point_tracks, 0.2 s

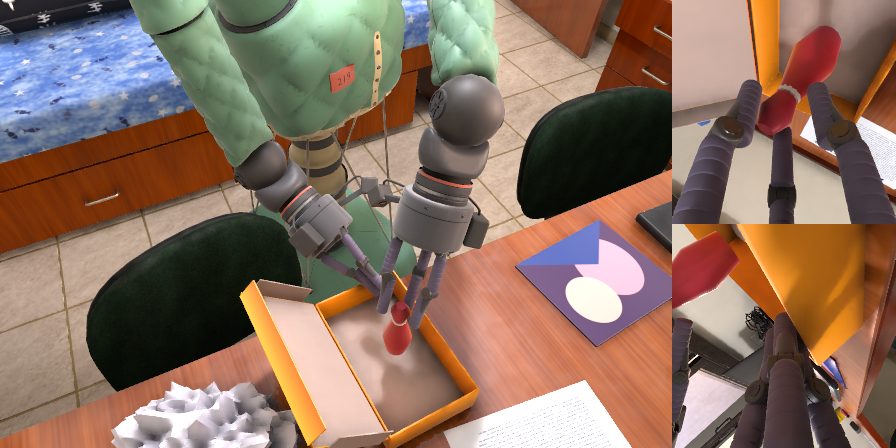R 61 88 756, 70 71 -4, -33 38 87, 2. L 83 101 645, -24 91 32, 43 -20 88, 35. Camera 682, -3 -66 -75
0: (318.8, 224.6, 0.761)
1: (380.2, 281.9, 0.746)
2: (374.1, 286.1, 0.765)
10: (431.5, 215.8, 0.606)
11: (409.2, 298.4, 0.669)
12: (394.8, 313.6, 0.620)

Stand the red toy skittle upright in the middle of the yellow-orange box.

0: (318.9, 224.6, 0.763)
1: (379.8, 281.9, 0.750)
2: (374.2, 285.7, 0.767)
10: (430.6, 219.3, 0.609)
11: (406.9, 302.7, 0.667)
12: (395.9, 314.4, 0.630)
